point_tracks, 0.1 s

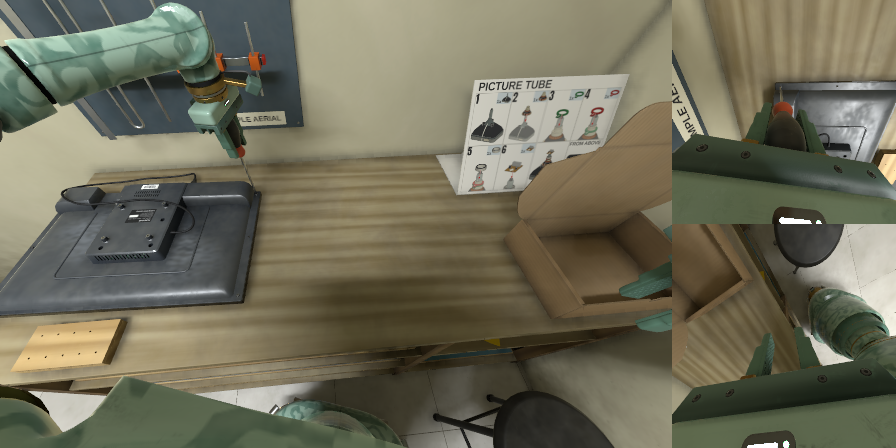R 370 98 293, -1 61 79, -20 78 -60, 30. L -228 -178 563, 5 54 84, -20 83 -52, 35. Base. Head 11 53. Camera 1260, 0 -60 -80
0: (795.7, 254.2, 0.198)
1: (634.0, 285.7, 0.308)
2: (657.3, 326.7, 0.278)
10: (211.0, 94.0, 0.462)
11: (230.8, 153.4, 0.549)
12: (240.5, 137.6, 0.577)
base: (0.000, 0.000, 0.000)
head: (0.200, 0.921)

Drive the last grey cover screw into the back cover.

0: (794.3, 253.5, 0.198)
1: (633.3, 285.3, 0.308)
2: (656.6, 326.1, 0.278)
10: (213.5, 95.9, 0.468)
11: (232.2, 149.6, 0.563)
12: (239.5, 145.3, 0.571)
